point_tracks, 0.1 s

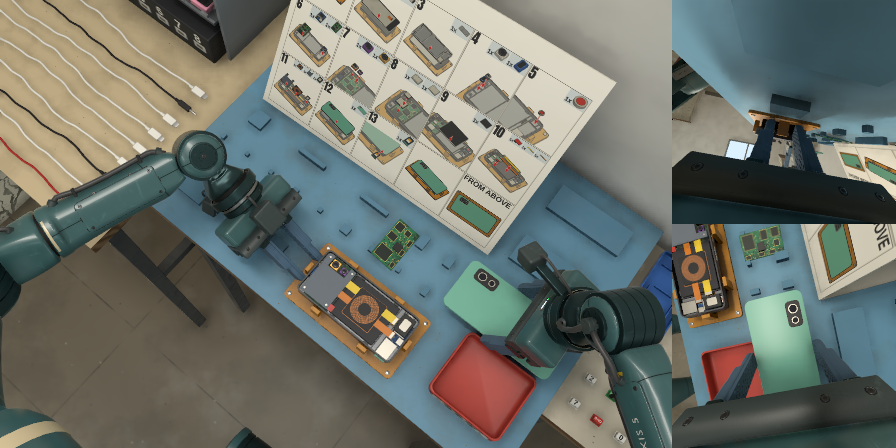R 228 121 819, -26 12 96, 63 -73 27, 78. L -44 54 874, 63 68 37, 63 -73 27, 26. Base. Camera 861, 1 -34 -94
0: (565.8, 317.2, 0.704)
1: (488.2, 344.2, 0.806)
2: (529.6, 286.9, 0.832)
10: (245.1, 202.0, 0.829)
11: (314.1, 249.5, 0.880)
12: (293.1, 273.9, 0.867)
base: (0.000, 0.000, 0.000)

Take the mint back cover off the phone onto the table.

0: (592.5, 298.4, 0.717)
1: (514.3, 325.3, 0.820)
2: (551.9, 273.0, 0.844)
10: (251.1, 207.4, 0.828)
11: (320.4, 254.9, 0.877)
12: (299.4, 279.4, 0.865)
base: (0.000, 0.000, 0.001)
